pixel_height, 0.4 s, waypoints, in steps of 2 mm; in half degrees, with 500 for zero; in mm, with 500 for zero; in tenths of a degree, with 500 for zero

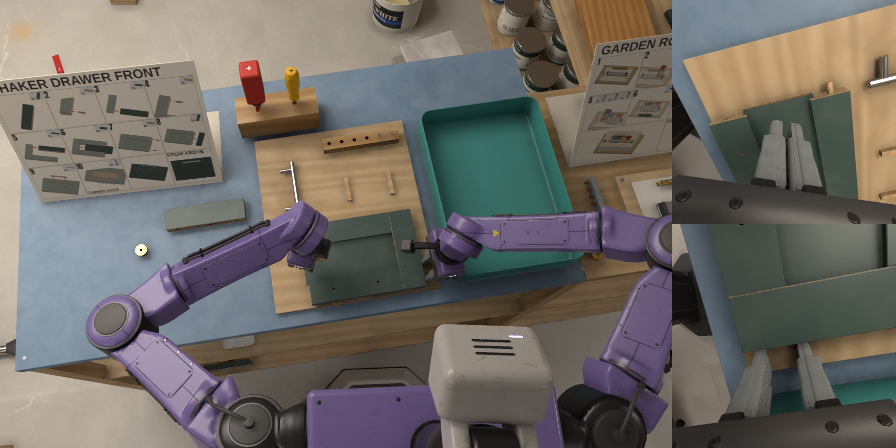R 200 1177 317, -15 99 -3, -17 0 99, 29. L -61 1122 330, 1 100 6, 26 -6 96, 6. Base. Camera 2066, 0 94 34, 100 0 0

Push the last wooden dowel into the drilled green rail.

R430267444500500500500 L295289472491453463494 B500500500
